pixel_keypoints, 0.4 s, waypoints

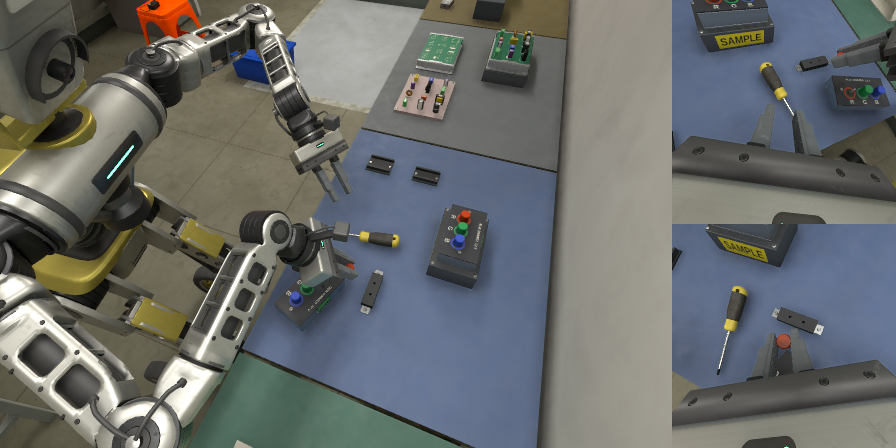R 25 84 684, 62 35 70, 21 79 -58, 18. L 10 -68 770, 48 86 18, -80 51 -32, 25. Base. Camera 1382, -4 -58 -81

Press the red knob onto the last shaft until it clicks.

R437546488478554500484571509 L476376500
